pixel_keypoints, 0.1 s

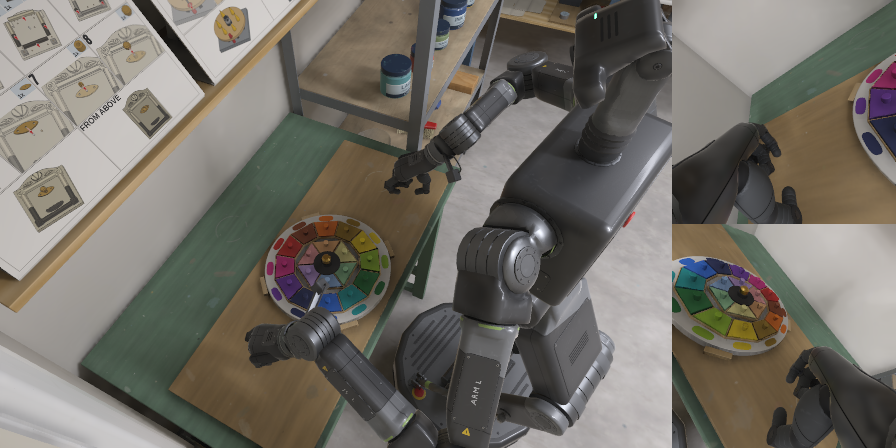R 184 -77 1196, 6 57 82, -100 -1 8, 21, tips 16 22 107, 17 72 108, 6 44 74, -10 40 66, -21 39 60. L -124 267 976, 5 57 82, 97 17 -18, 26, tips 16 -19 107, 16 -75 108, 7 -44 74, -10 -40 66, -22 -39 60. Base. Camera 1051, -6 -57 -82

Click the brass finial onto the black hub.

done
